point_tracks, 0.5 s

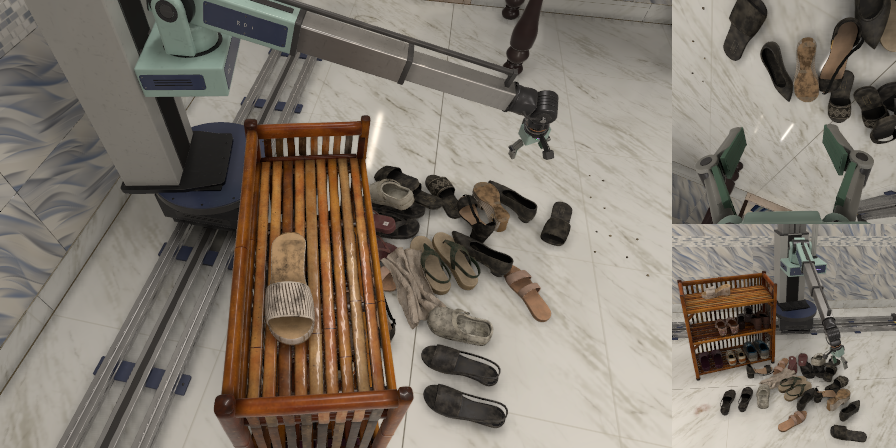R 613 -237 1454, 17 37 91, -94 33 4, 86. Base. Camera 1386, 0 -61 -79
0: (534.2, 128.5, 1.345)
1: (541.4, 143.9, 1.452)
2: (509.6, 155.0, 1.457)
base: (0.000, 0.000, 0.000)

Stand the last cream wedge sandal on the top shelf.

0: (527.7, 142.9, 1.390)
1: (535.2, 156.9, 1.497)
2: (504.4, 167.5, 1.502)
